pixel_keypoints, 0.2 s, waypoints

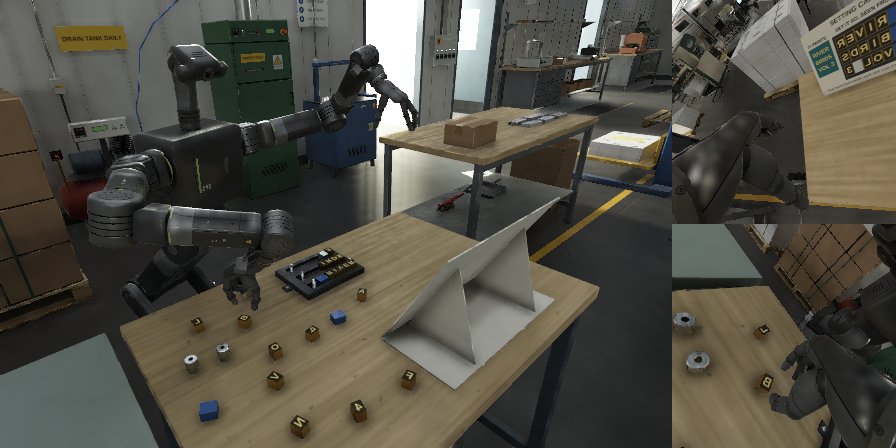R -214 182 923, 4 90 43, -90 -15 40, 24, tips 15 19 124, 15 74 126, 7 43 74, -10 40 66, -21 39 59. L 180 -308 1245, 4 90 42, -88 -17 45, 96, tips 15 12 123, 21 -106 124, 4 -106 125, -13 -107 122, -28 -104 102. Base. Camera 612, -4 -91 -42

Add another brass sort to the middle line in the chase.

R399557500412627502400621498t500500500i500500499m500500500r500500499l500500500 L557292500
